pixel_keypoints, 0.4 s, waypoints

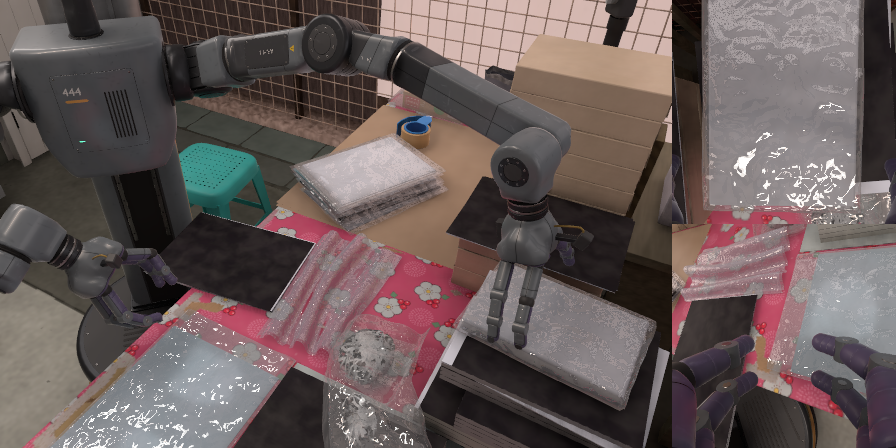R -353 145 1059, 62 50 60, -21 85 -49, 59, tips 22 -40 176, 22 39 176, -22 39 175, -22 -39 176. L 339 131 928, 23 84 48, -59 51 -62, 151, tips 22 115 156, 22 -115 159, -22 -116 159, -22 115 159. Camera 905, 0 -77 -63

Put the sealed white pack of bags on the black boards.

R266568500328580502313640499t500500501i500500500m500500500r500500500 L693542510678675510713583510t500500500i500499500m500500500r500500500
